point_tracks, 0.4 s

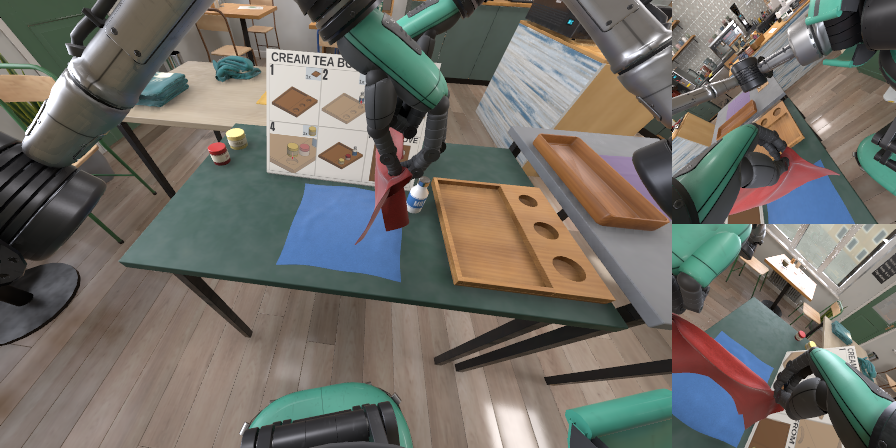R 101 -214 392, -2 64 77, -99 -11 7, 0, tips 18 44 122, 24 53 124, 6 46 124, -10 43 56, -22 42 51. L 61 -67 265, -4 64 77, -99 -13 6, 0, tips 16 -56 120, 23 -69 124, 6 -67 124, -10 -43 56, -22 -42 51. Base. Camera 421, 3 -64 -77
0: (412.1, 5.7, 0.299)
1: (398.3, 101.2, 0.391)
2: (386.8, 100.3, 0.392)
3: (0.018, 0.044, 0.122)
4: (0.024, 0.053, 0.124)
5: (0.006, 0.046, 0.124)
6: (-0.010, 0.043, 0.056)
7: (-0.022, 0.042, 0.051)
10: (419.9, 36.3, 0.173)
11: (378.1, 165.3, 0.265)
12: (395.1, 167.3, 0.264)
13: (0.016, -0.056, 0.120)
14: (0.023, -0.069, 0.124)
15: (0.006, -0.067, 0.124)
16: (-0.010, -0.043, 0.056)
17: (-0.022, -0.042, 0.051)
base: (0.000, 0.000, 0.000)

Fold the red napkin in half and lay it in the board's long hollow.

0: (412.1, 6.1, 0.300)
1: (398.4, 101.4, 0.391)
2: (386.8, 100.5, 0.393)
3: (0.016, 0.052, 0.118)
4: (0.022, 0.048, 0.122)
5: (0.005, 0.041, 0.121)
6: (-0.010, 0.044, 0.056)
7: (-0.021, 0.042, 0.051)
10: (420.0, 36.5, 0.173)
11: (378.2, 165.3, 0.266)
12: (395.2, 167.2, 0.264)
13: (0.017, -0.059, 0.117)
14: (0.022, -0.064, 0.123)
15: (0.006, -0.064, 0.123)
17: (-0.021, -0.041, 0.052)
base: (-0.035, -0.094, 0.006)
